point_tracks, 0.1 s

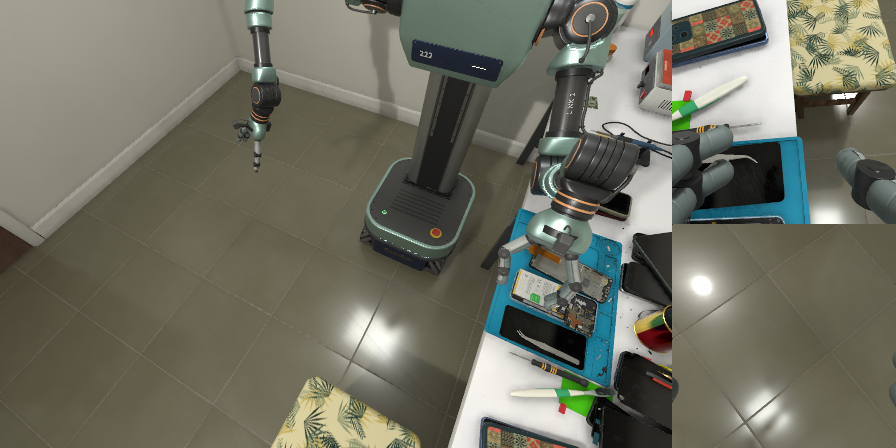R -306 -251 1185, -40 60 69, -44 -79 43, 126, tips 0 -75 146, 12 74 147, -12 74 147. L 339 114 596, -23 89 40, -82 -40 41, 62, tips 0 41 145, 12 -39 146, -12 -39 146. Camera 1478, -4 -55 -84
0: (256.2, 124.4, 1.102)
1: (255.0, 166.6, 1.154)
2: (241.6, 137.5, 1.217)
3: (0.000, -0.075, 0.146)
4: (0.012, 0.074, 0.147)
5: (-0.012, 0.074, 0.147)
10: (559.9, 227.4, 0.548)
11: (502.4, 276.3, 0.613)
12: (551.4, 298.5, 0.579)
13: (0.000, 0.041, 0.145)
14: (0.012, -0.039, 0.146)
15: (-0.012, -0.039, 0.146)

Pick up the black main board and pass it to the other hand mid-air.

0: (256.1, 124.3, 1.102)
1: (255.0, 166.5, 1.154)
2: (241.5, 137.5, 1.217)
10: (594.0, 237.8, 0.534)
11: (532.0, 285.6, 0.604)
12: (584.0, 308.8, 0.569)
14: (0.012, -0.039, 0.147)
15: (-0.012, -0.039, 0.147)
